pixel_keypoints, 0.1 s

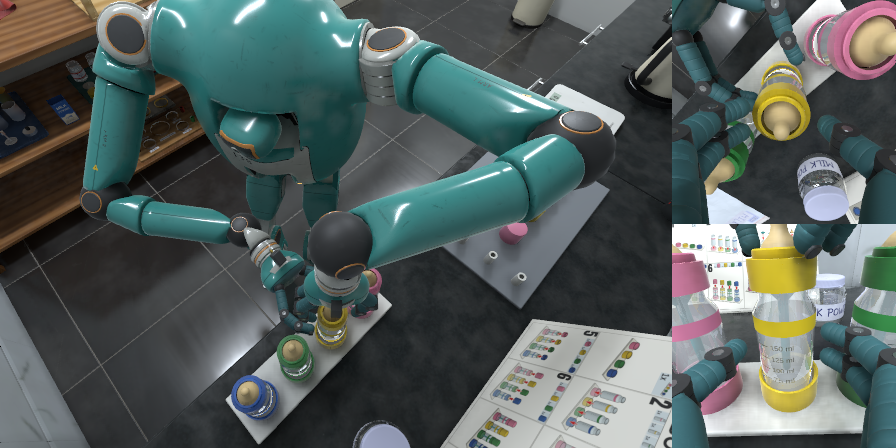R -26 167 664, 70 66 -27, -71 60 -38, 61, tips 0 -40 146, 12 38 147, -12 38 146. L -3 143 584, -3 52 86, 100 4 2, 56, tips 0 37 145, 12 -35 147, -12 -36 147. Base. Camera 1536, 3 -51 -86

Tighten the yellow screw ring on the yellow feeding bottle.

R449574491507616493475665489t500500500i500500500m500500500 L500594533521633527474631527t500500500i500500500m500500500 B500500500
